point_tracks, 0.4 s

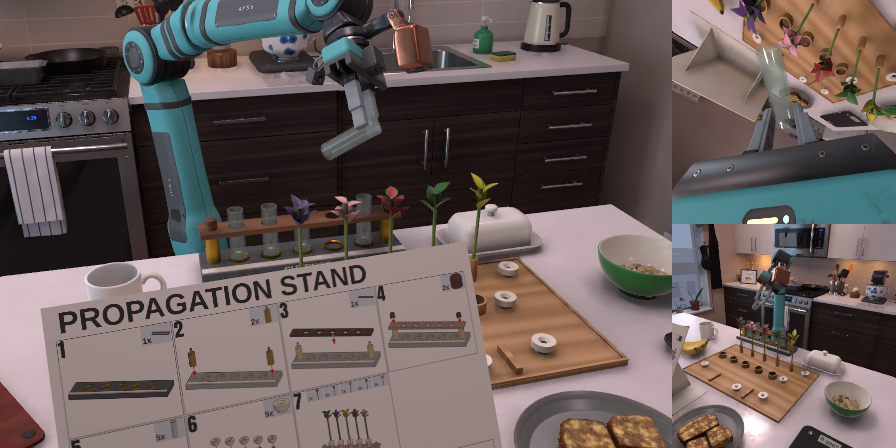R 46 -150 1009, 18 93 -33, 54 19 82, 27. Camera 582, -1 -91 -42
0: (351.0, 55.4, 1.048)
1: (357.8, 118.4, 0.990)
2: (373.4, 128.0, 1.028)

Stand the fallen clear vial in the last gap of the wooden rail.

0: (330.9, 90.3, 1.166)
1: (333.8, 130.3, 1.075)
2: (357.2, 137.0, 1.096)
